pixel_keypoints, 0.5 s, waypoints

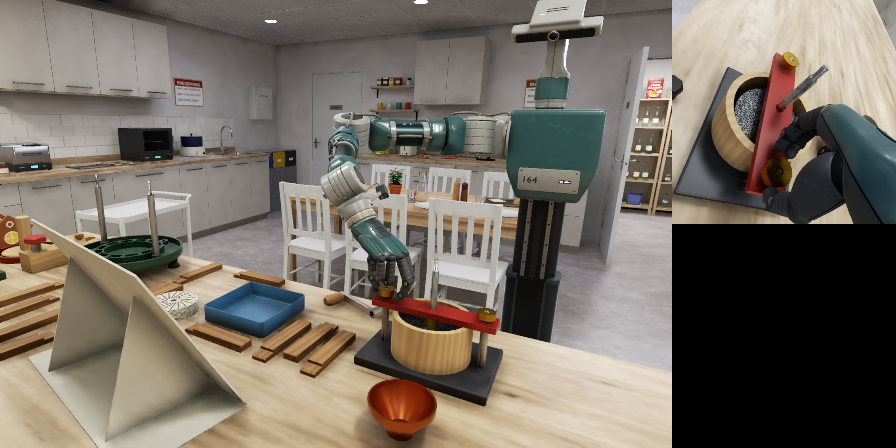R 101 126 816, 0 97 26, 72 18 -67, 39, tips 15 20 124, 23 74 125, 7 74 125, -10 41 65, -21 39 59. Base. Camera 447, 1 -97 -24

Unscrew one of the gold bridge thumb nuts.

R552508502548587514555607486t500500500i500500500m500501500r500499500l500500500
